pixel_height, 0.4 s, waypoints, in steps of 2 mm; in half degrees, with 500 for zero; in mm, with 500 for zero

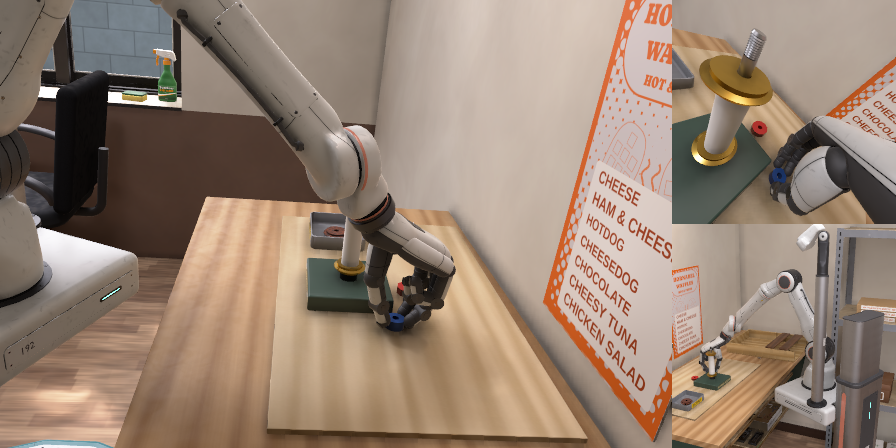R 139 467 764, -1 100 1, 92 1 38, 20, tips 21 45 177, 34 88 178, 9 85 178, -14 57 91, -30 56 82. Camera 1321, 4 39 92, 100 -9 0

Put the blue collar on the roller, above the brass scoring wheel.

R396310429500500500485t502511497i499494498m500496498r500501494l501501495
